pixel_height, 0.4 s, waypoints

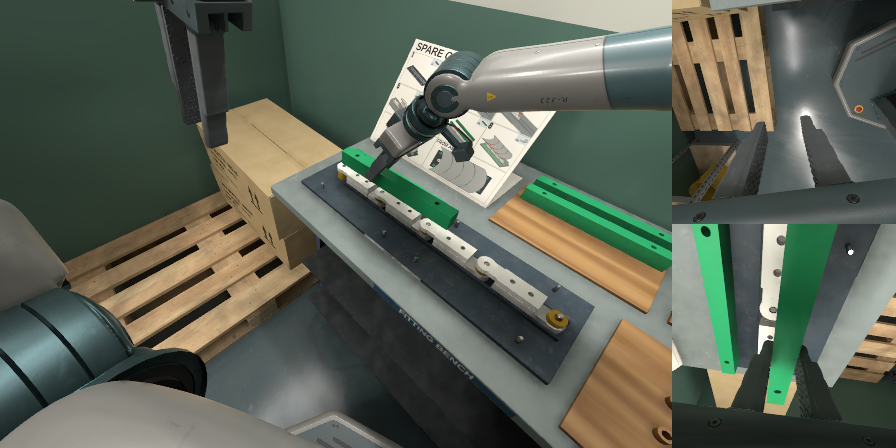R 91 396 517, -31 87 37, -75 1 -66, 25. L -154 167 310, -22 98 5, 68 19 -71, 40. Base. Head 26 48. Camera 512, 0 74 67, 100 0 0

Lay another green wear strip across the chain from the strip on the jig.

R339176089500501502475 L203123344500500500500 B500500500
